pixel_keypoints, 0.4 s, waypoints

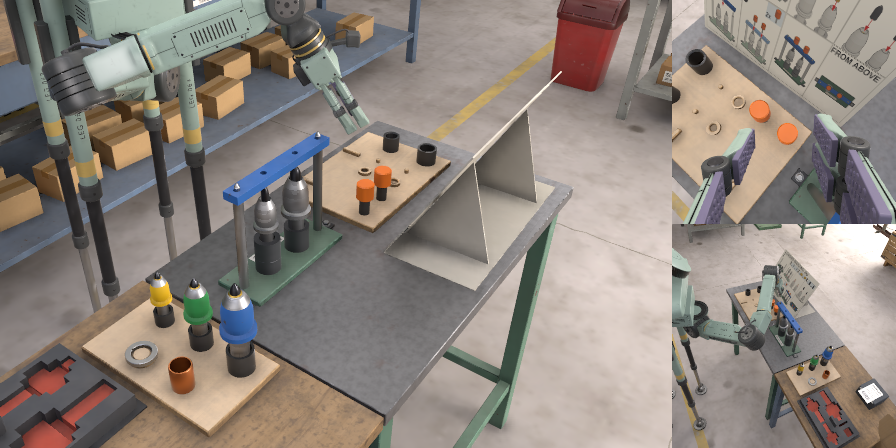R 31 -206 1306, 50 68 54, 8 58 -81, 50. Base. Camera 1633, 2 -81 -59

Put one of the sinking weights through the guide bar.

R507301598542367572529390578
